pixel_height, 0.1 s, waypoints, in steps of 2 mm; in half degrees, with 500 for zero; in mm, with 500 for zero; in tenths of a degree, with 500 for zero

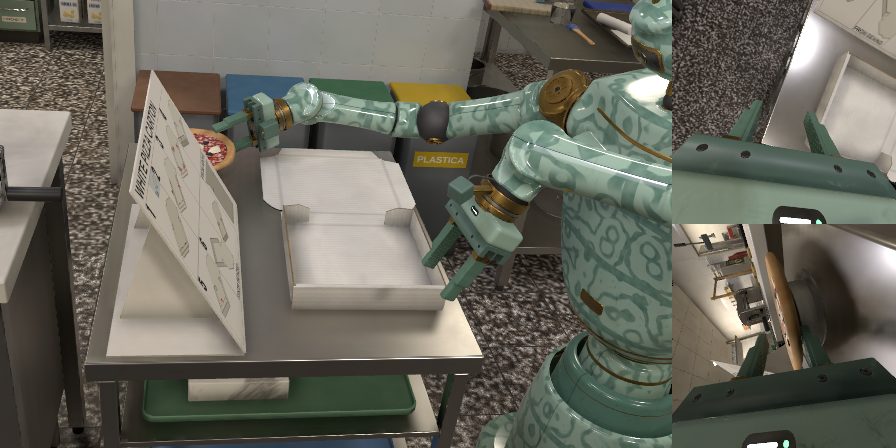R -166 668 1410, -80 23 -55, 18 97 15, 46. L 206 579 855, -43 90 -5, -28 -8 96, 60. Base. Camera 1578, 5 51 86, 99 -10 0

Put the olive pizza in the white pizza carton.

R221137457499500501495 L440274499 B500500499
